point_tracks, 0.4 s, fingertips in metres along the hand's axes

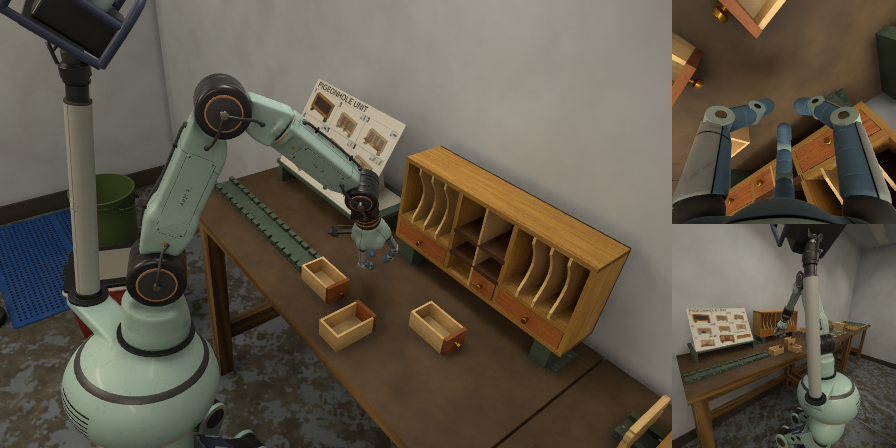R 101 88 1335, 18 63 75, 56 -69 45, 27, tips 0 -21 147, 18 11 147, -18 11 146. Base. Camera 943, 6 -82 -57
0: (369.0, 228.0, 1.245)
1: (370.1, 264.5, 1.325)
2: (379.9, 251.1, 1.346)
3 thumb: (0.000, -0.021, 0.147)
4 index: (0.018, 0.011, 0.147)
5 middle: (-0.018, 0.011, 0.146)
base: (0.000, 0.000, 0.000)

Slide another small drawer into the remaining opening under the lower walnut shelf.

0: (347.3, 227.8, 1.247)
1: (341.5, 271.3, 1.304)
2: (349.3, 259.9, 1.338)
5 middle: (-0.019, 0.011, 0.146)
